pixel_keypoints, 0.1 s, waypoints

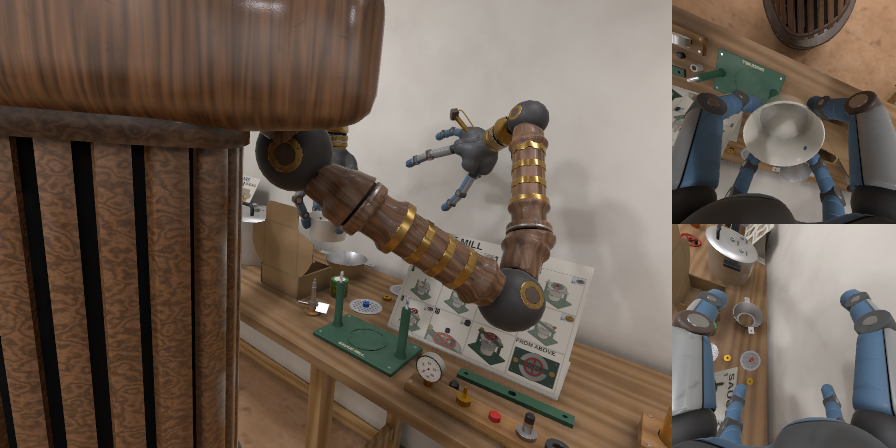R 306 -153 1071, -41 27 87, 91 13 39, 195, tips 0 -110 179, 109 0 179, 0 109 179, -109 0 179. L -18 -7 933, -8 97 24, -89 4 -45, 96, tips 0 57 179, 56 0 179, 0 -58 179, -57 0 179. Base. Camera 1304, 8 -97 -25

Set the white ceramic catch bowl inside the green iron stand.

R636391501574408501635428501 L525441471500514483539514462t500489497i485500496m500516496r515501496
